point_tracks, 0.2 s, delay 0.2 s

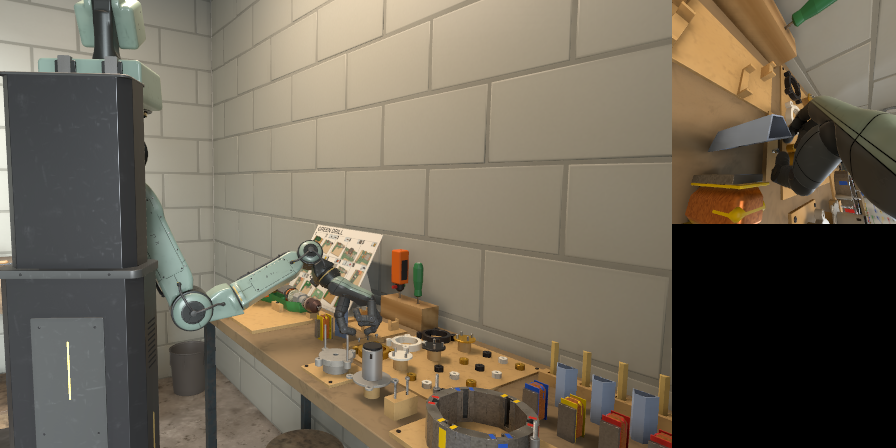R 66 302 1244, 8 94 -33, 99 -6 8, 8, tips 22 37 129, 24 76 131, 8 53 90, -13 48 79. Base. Camera 431, 1 -100 -9
0: (355.3, 291.0, 1.284)
1: (354.5, 335.5, 1.243)
2: (364.8, 334.6, 1.245)
3: (0.022, 0.037, 0.129)
4: (0.024, 0.076, 0.131)
5: (0.008, 0.053, 0.090)
6: (-0.013, 0.048, 0.079)
base: (0.000, 0.000, 0.000)

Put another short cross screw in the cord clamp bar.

0: (355.1, 294.6, 1.285)
1: (354.4, 339.1, 1.244)
2: (364.7, 338.3, 1.246)
5: (0.007, 0.053, 0.089)
